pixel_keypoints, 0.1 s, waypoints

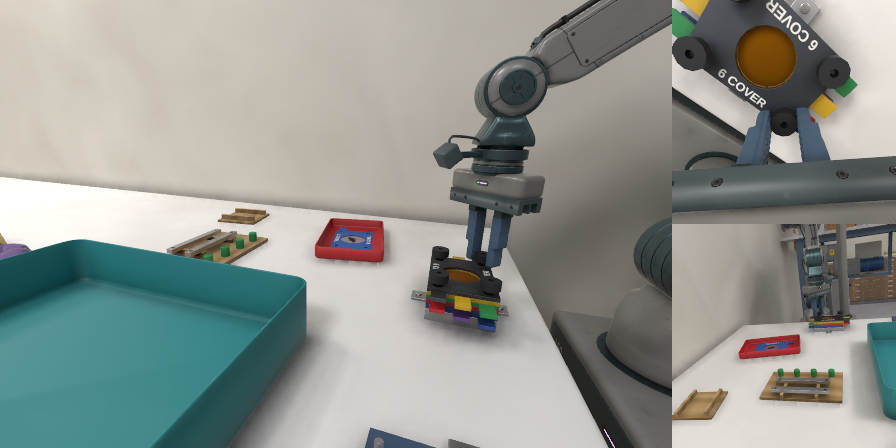R 217 45 470, -1 96 27, -45 -25 86, 24. Base. Camera 231, 2 -96 -28

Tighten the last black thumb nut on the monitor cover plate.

R657421499653550502637537496 B500500500
